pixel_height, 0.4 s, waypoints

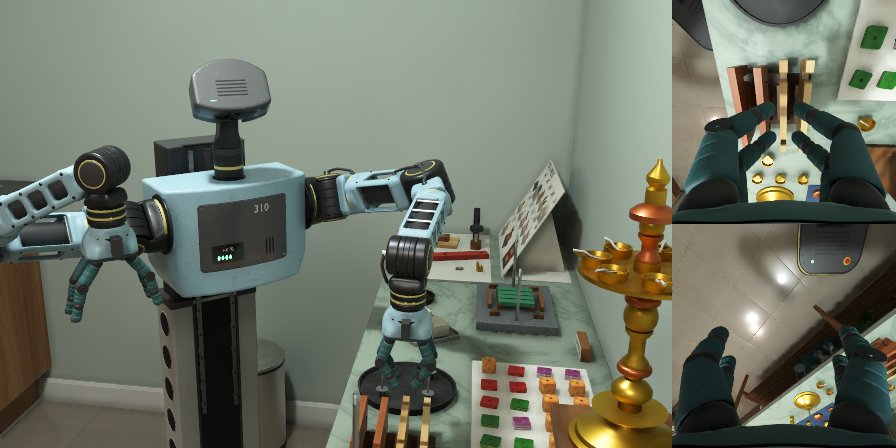R -360 481 1156, 0 100 0, 85 0 53, 112, tips 19 -66 131, 19 66 131, -19 66 131, -19 -66 131. L 120 633 1185, 0 100 1, 99 0 -16, 18, tips 19 17 131, 19 -17 131, -19 -16 131, -19 17 131. Base. Camera 776, 0 29 96, 100 0 0

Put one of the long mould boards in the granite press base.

R113301294 L404391115500500500501t500500500i500500500m500499500r500500500 B500500500
